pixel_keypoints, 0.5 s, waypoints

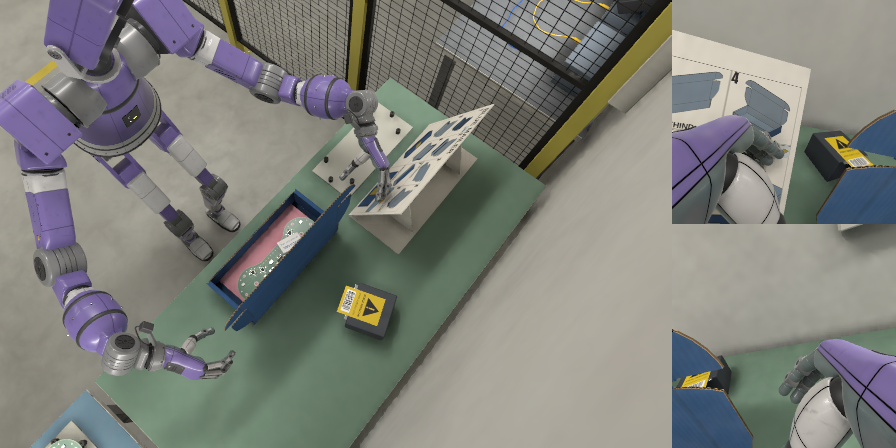R -281 291 1143, 54 -27 80, 67 71 -22, 59, tips 15 10 124, 21 84 125, 4 84 125, -12 85 121. L 69 -102 1293, -43 82 38, -85 -51 14, 96, tips 15 10 123, 21 -104 125, 4 -106 125, -12 -106 122. Base. Camera 1349, 2 -34 -94

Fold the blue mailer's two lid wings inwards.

R357694510387644508403672511t500509500i500491500m500491500r500491500 L535402490504449489526469494t500473501i500526501m500523500r500524500 B500500500
